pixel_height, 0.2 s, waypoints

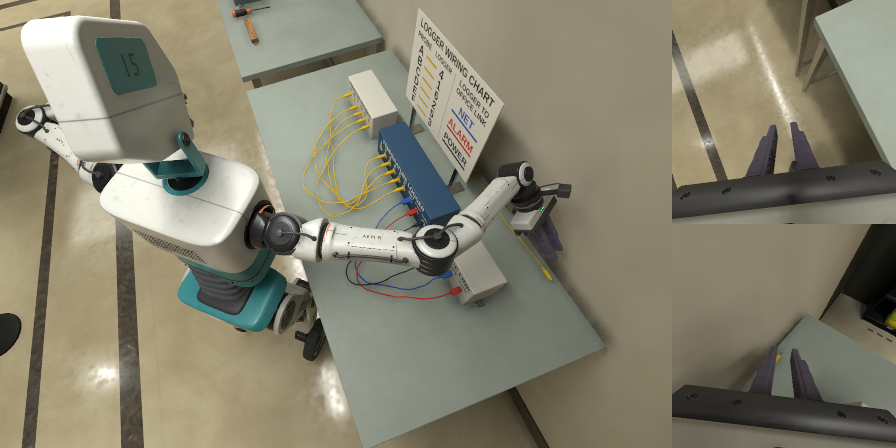R 522 835 347, 55 69 -47, -64 -1 -76, 24. L -585 812 858, -2 95 31, 100 0 7, 24. Base. Camera 973, -6 88 47, 100 7 0

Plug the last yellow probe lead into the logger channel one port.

R553251138501499500500 L185122161500500500500 B500500508
